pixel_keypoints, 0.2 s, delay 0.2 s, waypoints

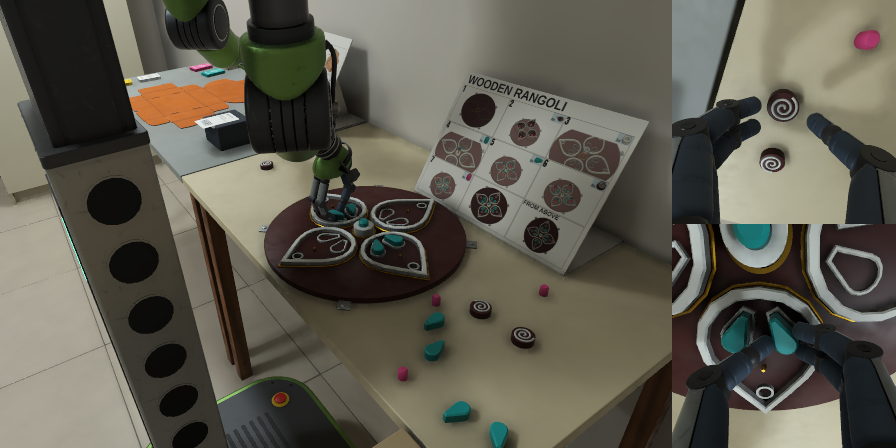R -5 -31 1104, 2 85 53, -77 36 -53, 17, tips 0 -18 146, 12 16 146, -12 18 147. L -135 -233 1418, 5 85 53, 82 27 -51, 42, tips 0 30 145, 12 -29 147, -12 -29 147. Base. Camera 598, -5 -85 -53

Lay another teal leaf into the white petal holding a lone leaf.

R496395488504465491488476487t500497500i500506501m500503500 L447314500461379498442373501t500501500i500499500m500500500 B501501500
